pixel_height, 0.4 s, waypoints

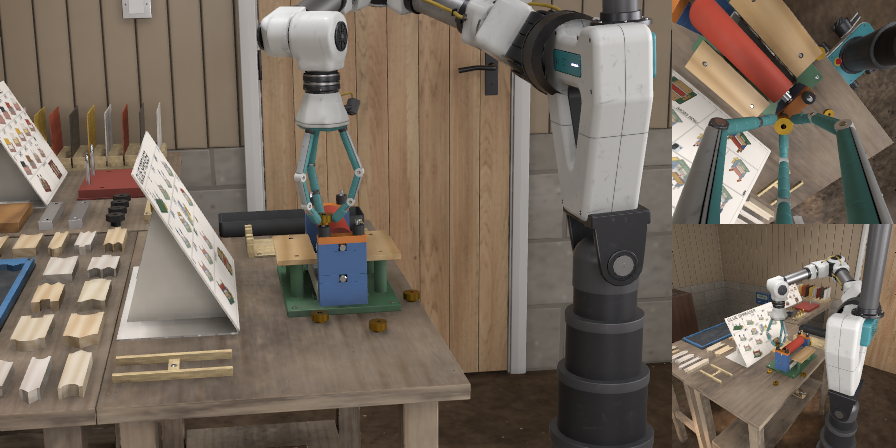R -29 423 1785, 0 100 -1, 38 0 -93, 23, tips 0 -18 198, 15 9 199, -16 9 199. Base. Camera 588, -1 24 97, 100 2 0

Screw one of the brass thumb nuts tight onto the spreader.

R323215163500536500503t500498500i502501500m499500500 B500500500
